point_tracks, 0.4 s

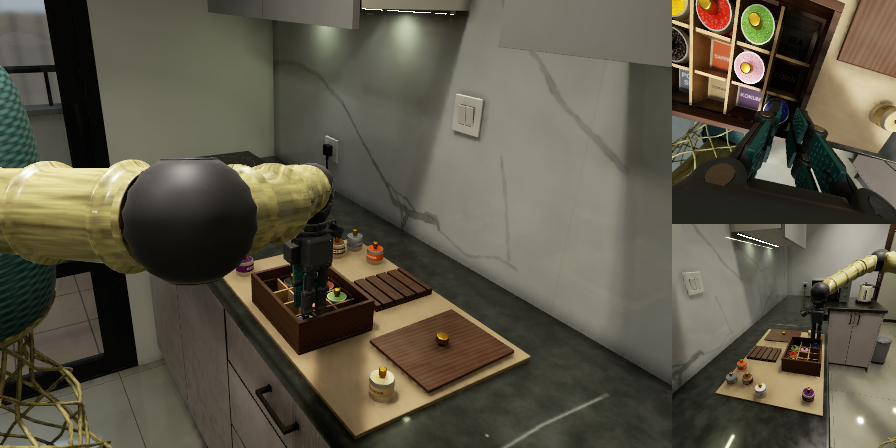R -51 147 1033, -3 92 39, 52 35 -78, 18. Base. Camera 656, 3 -92 -39
0: (309.4, 242.8, 0.986)
1: (304.4, 294.4, 1.048)
2: (313.7, 303.4, 1.018)
base: (0.000, 0.000, 0.000)

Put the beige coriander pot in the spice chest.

0: (343.7, 257.2, 0.922)
1: (333.5, 308.9, 0.990)
2: (349.7, 323.8, 0.946)
